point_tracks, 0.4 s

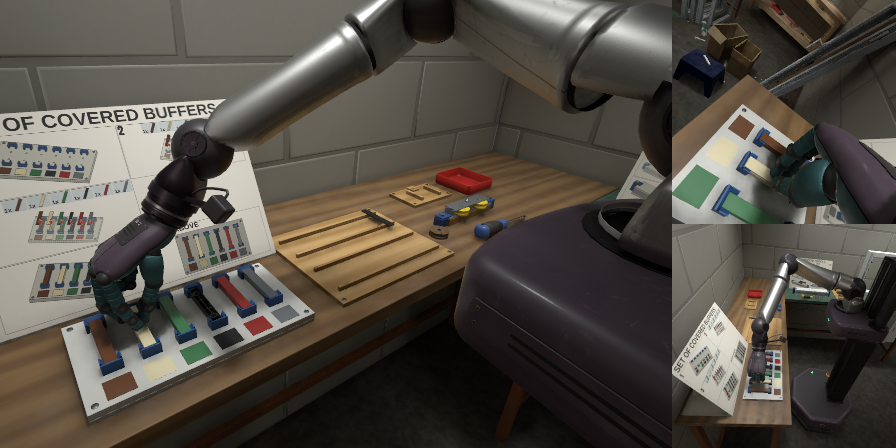R -261 122 535, -6 89 45, -77 24 -59, 0, tips 15 42 124, 23 51 125, 6 50 125, -10 40 65, -21 39 59. Base. Camera 398, 6 -89 -45
0: (121.1, 235.5, 0.481)
1: (145.0, 312.6, 0.540)
2: (128.9, 318.3, 0.529)
3: (0.015, 0.042, 0.124)
4: (0.023, 0.051, 0.125)
5: (0.006, 0.050, 0.125)
6: (-0.010, 0.040, 0.065)
7: (-0.021, 0.039, 0.059)
base: (0.000, 0.000, 0.000)

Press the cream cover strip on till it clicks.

0: (125.2, 248.9, 0.490)
1: (148.4, 323.5, 0.549)
2: (132.4, 329.4, 0.537)
3: (0.015, 0.049, 0.122)
4: (0.023, 0.047, 0.124)
5: (0.006, 0.045, 0.124)
6: (-0.010, 0.040, 0.061)
7: (-0.021, 0.040, 0.055)
